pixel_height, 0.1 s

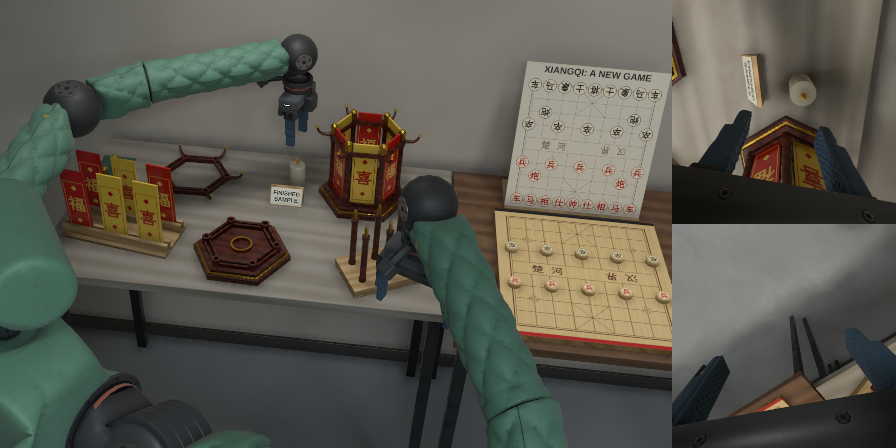R 170 958 983, 0 100 -1, -86 1 51, 110. L -46 1089 1689, 0 100 -1, 38 1 92, 60. Base. Camera 1256, 3 63 78, 100 -4 0

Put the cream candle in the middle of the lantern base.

R414305298 L297142127501513500500 B500500500
